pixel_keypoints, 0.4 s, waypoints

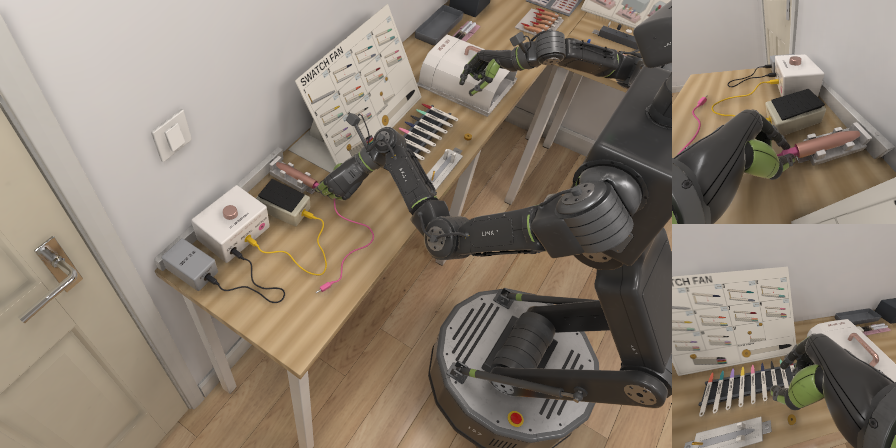R 352 -368 1450, -56 68 48, -42 -73 54, 17, tips 15 25 125, 15 70 126, 6 43 74, -10 40 66, -21 39 60. L -38 -99 1427, -50 20 84, 57 -65 50, 0, tips 17 -37 124, 16 -58 126, 7 -45 62, -10 -43 56, -22 -42 51. Base. Camera 1119, 1 -60 -80

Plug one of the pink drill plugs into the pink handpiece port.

R662238499633298501628288498t500500500i500500500m500500500r500500500l501500500 L508423501488437502481447499t500509500i499491500m500500502r500501501l501501500 B500500500
